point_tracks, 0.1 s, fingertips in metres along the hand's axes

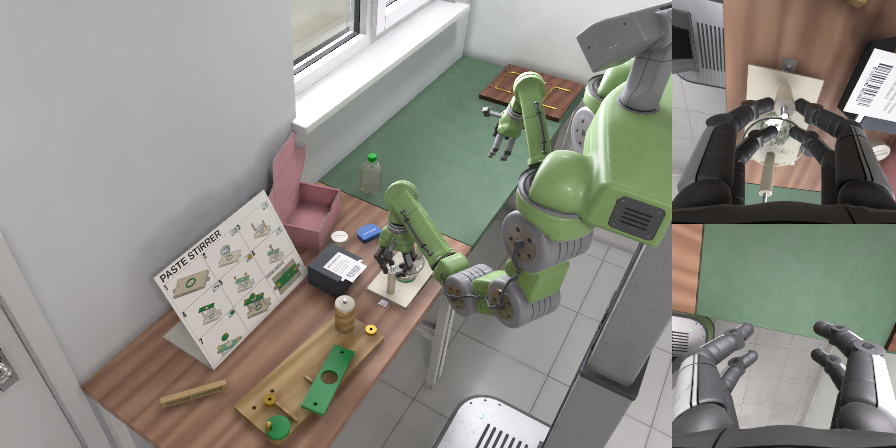R 499 -241 1783, -7 48 87, 28 -83 48, 66, tips 19 -41 147, 18 41 147, -18 41 147, -18 -41 146. L 163 121 1626, 0 75 66, -91 -27 31, 21, tips 18 18 147, 18 -18 147, -18 -15 146, -18 15 146. Base. Camera 1275, 0 -75 -67
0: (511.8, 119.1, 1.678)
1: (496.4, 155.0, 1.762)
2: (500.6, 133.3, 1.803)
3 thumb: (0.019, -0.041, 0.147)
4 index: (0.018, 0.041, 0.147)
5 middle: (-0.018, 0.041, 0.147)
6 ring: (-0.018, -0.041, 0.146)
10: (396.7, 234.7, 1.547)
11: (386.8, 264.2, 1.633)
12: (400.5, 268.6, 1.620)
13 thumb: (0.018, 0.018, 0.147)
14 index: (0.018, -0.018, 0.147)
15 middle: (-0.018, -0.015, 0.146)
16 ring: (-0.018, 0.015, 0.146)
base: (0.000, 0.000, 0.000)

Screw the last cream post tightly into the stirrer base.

0: (511.7, 119.1, 1.678)
1: (496.4, 154.9, 1.762)
2: (500.6, 133.3, 1.803)
3 thumb: (0.019, -0.041, 0.146)
5 middle: (-0.018, 0.042, 0.147)
10: (399.7, 236.5, 1.543)
11: (393.5, 265.4, 1.630)
12: (399.2, 270.9, 1.615)
13 thumb: (0.018, 0.012, 0.144)
14 index: (0.018, -0.011, 0.144)
15 middle: (-0.018, -0.012, 0.144)
16 ring: (-0.018, 0.011, 0.144)
